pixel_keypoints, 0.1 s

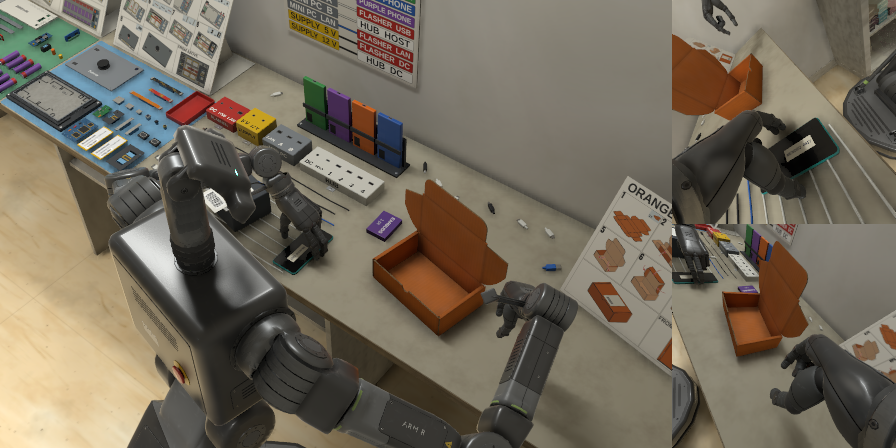R 324 192 1673, -21 65 73, 11 -73 68, 22, tips 15 21 124, 15 72 125, 6 44 74, -10 40 66, -21 39 60. L -81 47 2005, 5 69 72, -78 -43 46, 91, tips 15 6 124, 24 -100 125, 6 -100 125, -10 -41 66, -21 -40 59. Base. Camera 2299, -3 -68 -73

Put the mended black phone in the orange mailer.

R685590500663654501662633499t500500500i500500500m500500500r500500499l500500500 L461481505449518505483549505t500500500i500500500m500500500r500500500l500500500 B500500500
